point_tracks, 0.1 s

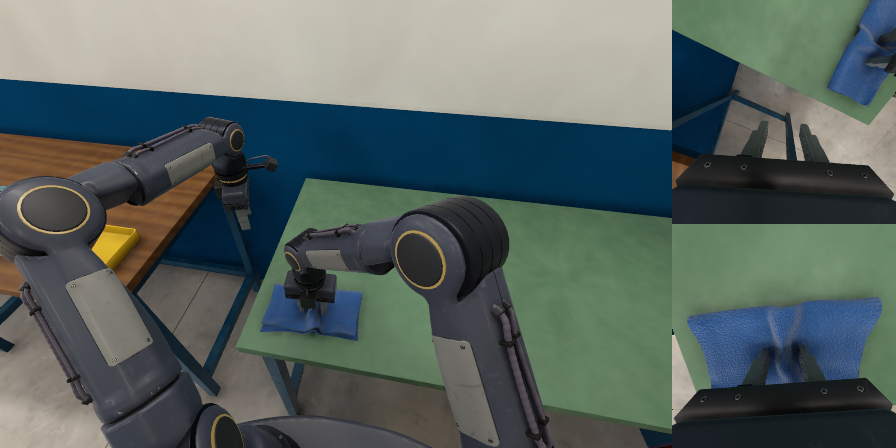R -56 207 726, 0 70 71, 99 8 -8, 41. L -228 -16 745, 0 71 71, 18 70 -69, 45. Base. Camera 1500, 0 -70 -71
0: (309.4, 279.4, 0.641)
1: (300.2, 305.5, 0.729)
2: (324.4, 308.1, 0.724)
10: (233.1, 178.0, 0.660)
11: (244.4, 225.6, 0.722)
12: (245.3, 208.1, 0.767)
base: (0.000, 0.000, 0.000)

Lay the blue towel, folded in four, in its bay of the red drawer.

0: (309.5, 279.9, 0.642)
1: (302.3, 306.1, 0.730)
2: (322.6, 308.3, 0.726)
10: (233.2, 177.9, 0.660)
11: (244.4, 225.5, 0.722)
12: (245.3, 208.1, 0.767)
